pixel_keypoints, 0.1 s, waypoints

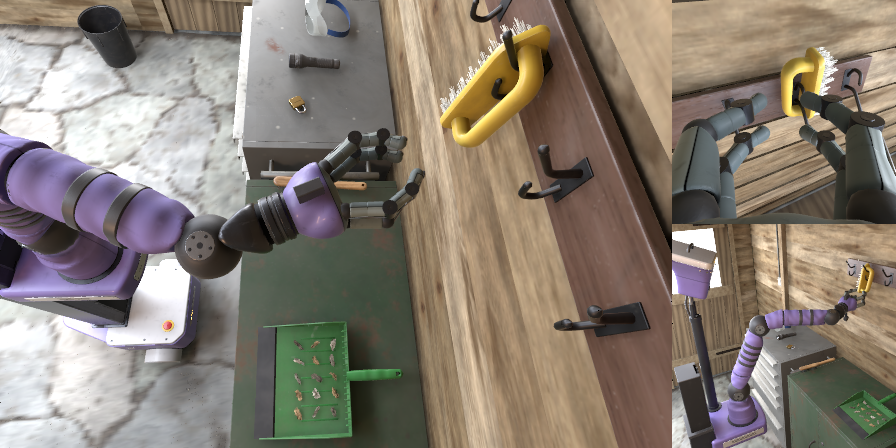R 82 -70 449, 92 -38 7, -39 -88 29, 30, tips 18 -23 147, 18 23 147, -18 23 147, -18 -23 146. Camera 950, 9 -40 -91

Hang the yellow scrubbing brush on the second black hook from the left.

done
